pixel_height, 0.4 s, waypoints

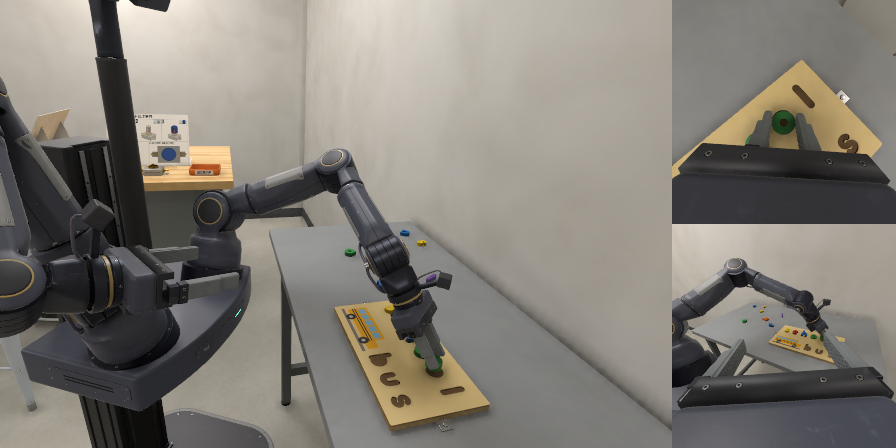R -173 265 485, 70 17 69, 70 -4 -71, 110. L 225 509 601, 48 83 -28, -51 0 -86, 32. Base. Camera 558, 2 36 93, 100 -5 0

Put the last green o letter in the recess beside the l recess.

R207265293500500500500 L435361037500500500468 B500500500
